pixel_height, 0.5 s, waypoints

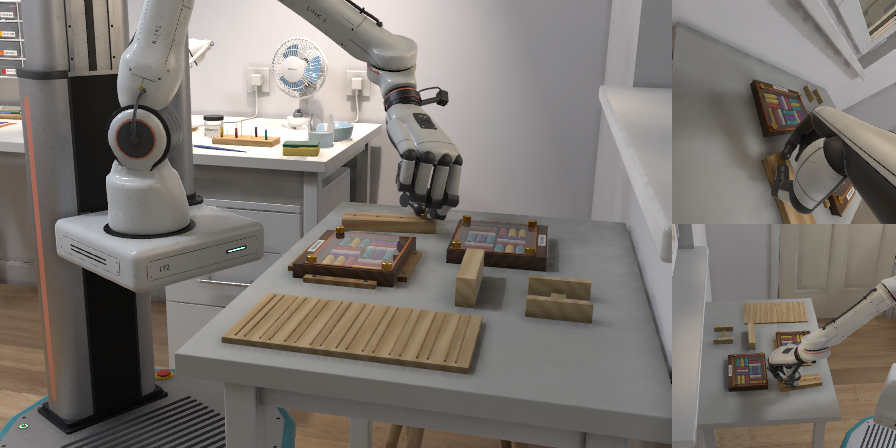R 153 357 1316, -12 99 -7, 49 0 -87, 0, tips 24 49 155, 26 78 156, 9 62 99, -14 57 89, -30 56 80. Base. Camera 377, 0 27 96, 100 -1 0

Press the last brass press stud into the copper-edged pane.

R418201059500500500501t500504499i500497499m500501494r499501496l500501496 B500500500
